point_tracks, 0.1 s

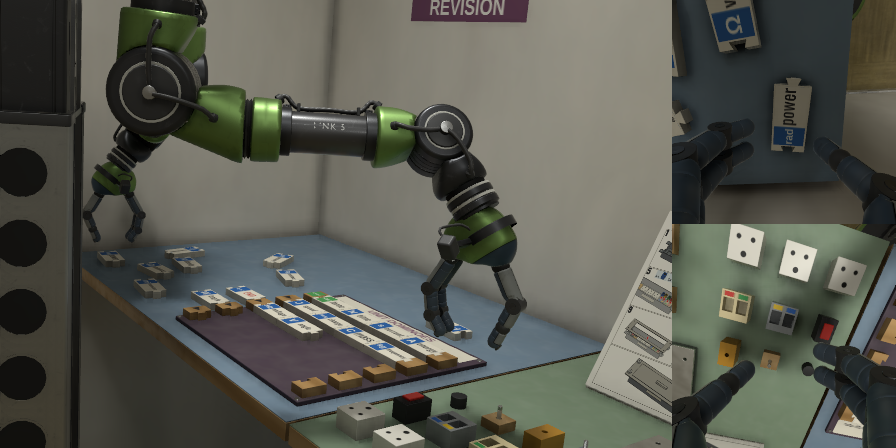R 165 130 1011, -8 98 20, -82 -18 54, 52, tips 0 -35 146, 12 34 147, -12 34 147. L -470 22 1728, -6 98 20, -89 3 -45, 52, tips 0 35 145, 12 -34 146, -12 -34 147. Base. Camera 449, 7 -98 -20
0: (479.6, 233.3, 0.987)
1: (495.3, 335.1, 0.991)
2: (442.4, 320.7, 1.030)
3: (0.000, -0.035, 0.146)
4: (0.012, 0.034, 0.147)
5: (-0.012, 0.034, 0.147)
10: (113.1, 177.1, 1.704)
11: (95.1, 233.9, 1.711)
12: (129.8, 232.6, 1.744)
13: (0.000, 0.035, 0.145)
14: (0.012, -0.034, 0.146)
15: (-0.012, -0.034, 0.147)
base: (0.000, 0.000, 0.000)

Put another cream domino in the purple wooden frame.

0: (479.9, 233.4, 0.987)
1: (495.5, 335.3, 0.991)
2: (442.5, 320.8, 1.030)
10: (111.0, 177.8, 1.704)
11: (92.0, 234.5, 1.710)
12: (126.7, 233.5, 1.744)
14: (0.012, -0.034, 0.147)
15: (-0.012, -0.035, 0.147)
